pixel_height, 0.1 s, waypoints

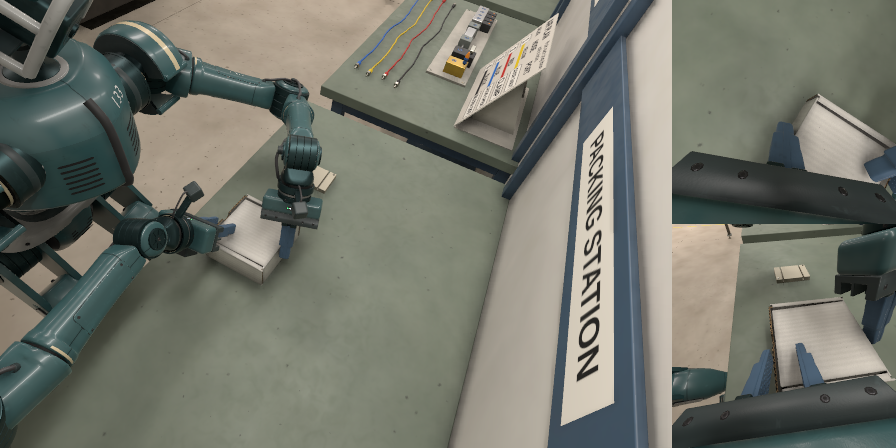R -126 683 531, 45 60 66, 88 -17 -44, 33. L 8 694 490, -5 91 -42, -99 0 12, 0. Base. Camera 747, 12 76 63, 99 -16 0

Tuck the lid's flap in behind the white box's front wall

R223226064500500499499 L284250054500498500501 B500500500
